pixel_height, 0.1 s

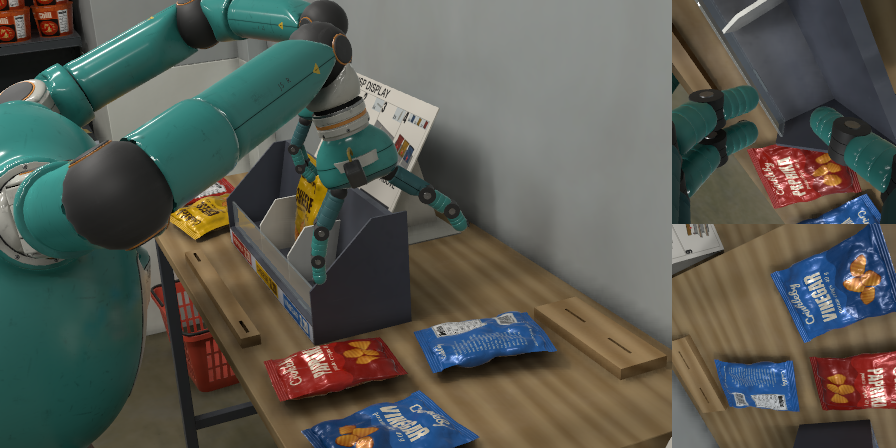R 33 414 971, 28 96 -5, -96 27 -5, 126, tips 0 -86 139, 12 85 140, -12 86 140. L -46 454 1394, -6 100 7, 98 7 -18, 30, tips 0 24 145, 12 -23 147, -12 -23 147. Base. Camera 672, -2 36 93, 100 7 0

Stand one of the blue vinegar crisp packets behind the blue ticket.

R393249250503508501500t500500499i500500500m500500500 L325170218500500500499t500500500i500500499m500499500 B500500500
